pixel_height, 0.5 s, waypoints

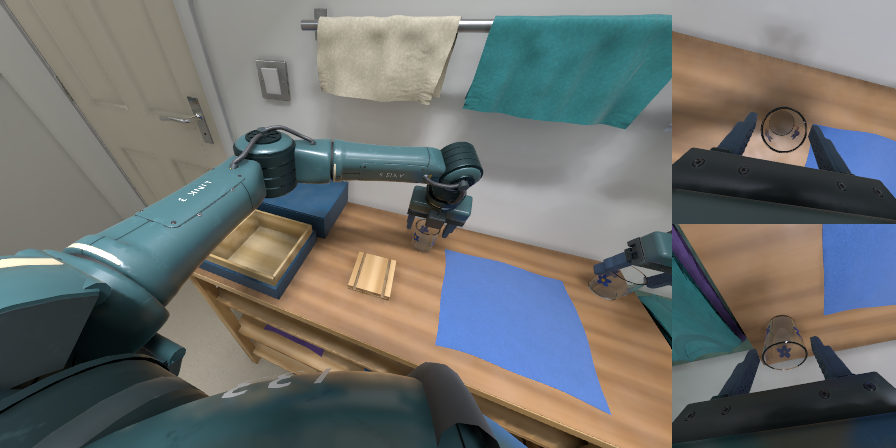R 575 370 261, 12 94 32, -93 0 37, 72. L 222 370 398, 12 94 32, 93 0 -37, 72. Base. Head 22 42. Camera 434, 0 67 74, 100 0 0

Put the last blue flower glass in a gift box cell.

R626275060499500500494 L426227060500499500494 B500500500
